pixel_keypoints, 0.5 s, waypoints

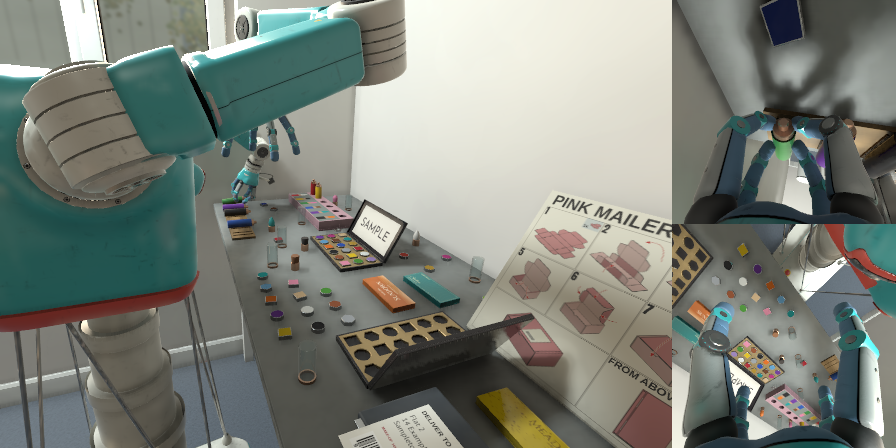R -148 -149 701, -4 94 33, -48 -31 82, 126, tips 0 -73 123, 72 0 123, 0 72 123, -72 0 123. L -372 -99 1349, -44 83 35, 83 52 -19, 29, tips 0 19 122, 20 0 122, 0 -23 122, -22 0 123. Base. Camera 402, 4 -94 -33

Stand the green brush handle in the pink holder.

R425294499438397499416383499 L421388426416434441411431435t500487493i480501490m501512496r513501495 B500500500
